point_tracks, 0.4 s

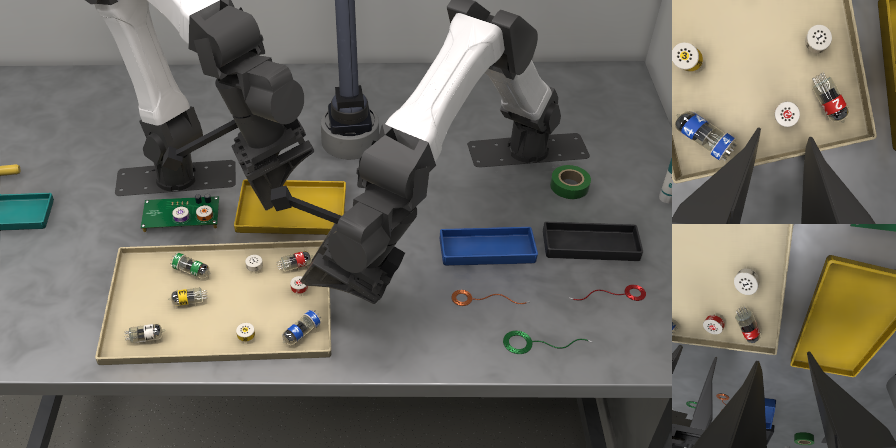R -107 -42 1255, 34 69 64, -32 -56 76, 39. L -33 63 1214, -37 56 74, 36 -65 67, 39. Camera 955, -2 -71 -70
0: (227.4, 132.1, 1.178)
1: (267.1, 205.2, 1.233)
2: (256.8, 183.7, 1.278)
10: (343.4, 219.6, 1.125)
11: (319.2, 253.8, 1.234)
12: (303.4, 282.4, 1.194)

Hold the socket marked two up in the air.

0: (227.3, 132.1, 1.178)
1: (266.9, 205.3, 1.233)
2: (256.7, 183.7, 1.278)
10: (336.8, 231.4, 1.148)
11: (313.3, 262.7, 1.258)
12: (297.4, 291.2, 1.218)
